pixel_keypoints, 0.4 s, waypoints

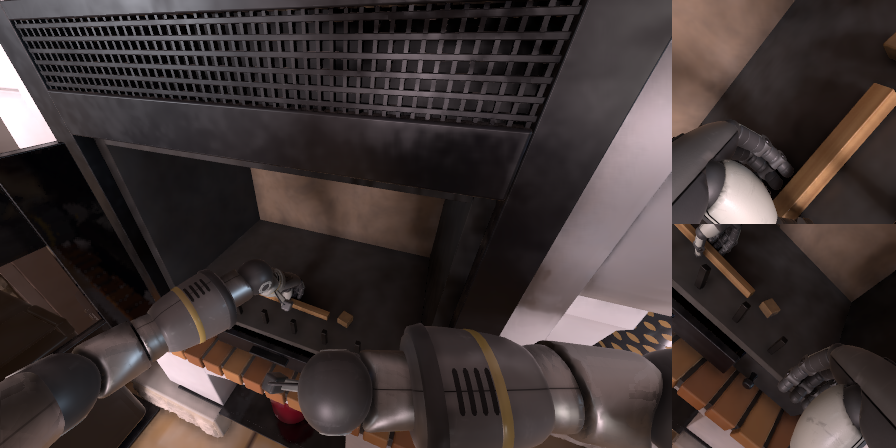R 13 279 430, -5 89 45, 35 -40 85, 58, tips 12 4 104, 18 75 105, 3 74 105, -11 74 103, -23 76 91. L -118 208 721, -6 81 59, -51 48 -71, 35, tips 13 -16 104, 17 -64 106, 3 -62 106, -10 -59 102, -23 -61 93. Camera 1206, 0 -83 -56

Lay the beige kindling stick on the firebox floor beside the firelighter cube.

R512679500500791505514726496t501501499i500499500m500500500r500500500l500500500 L454567501446629490464599511t500511500i500489500m500488500r500485500l500485499
